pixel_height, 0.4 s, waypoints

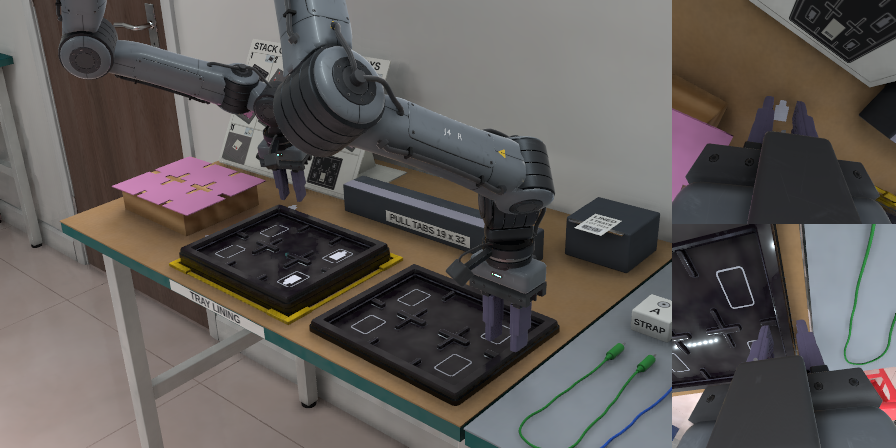R 197 683 1050, 0 100 0, 69 0 -72, 32. L -136 701 1657, 7 98 18, 93 0 -37, 27. Base. Camera 732, -3 42 90, 100 7 0

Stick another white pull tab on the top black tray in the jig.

R505334048 L293199013498499500500
